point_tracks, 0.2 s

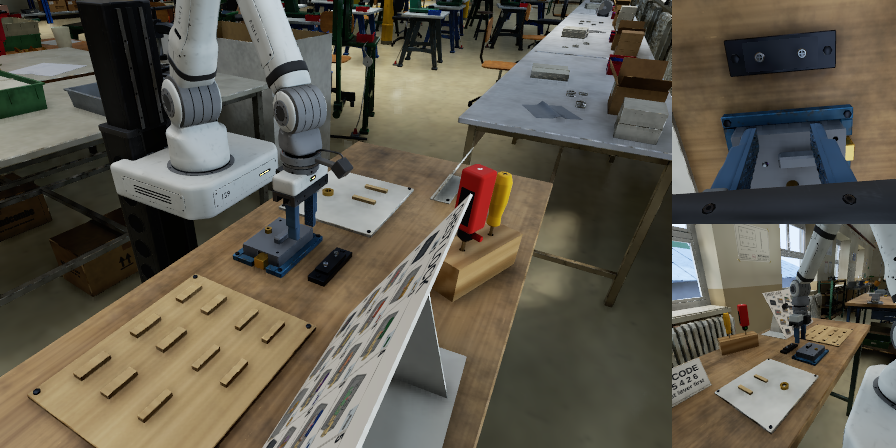R -64 4 811, -3 85 53, -49 45 -75, 45. Base. Camera 490, 2 -85 -52
0: (300.1, 166.9, 0.748)
1: (310.3, 217.7, 0.835)
2: (291.5, 233.1, 0.787)
base: (0.000, 0.000, 0.000)

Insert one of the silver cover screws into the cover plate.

0: (327.4, 171.1, 0.742)
1: (332.3, 224.7, 0.820)
2: (320.8, 235.1, 0.788)
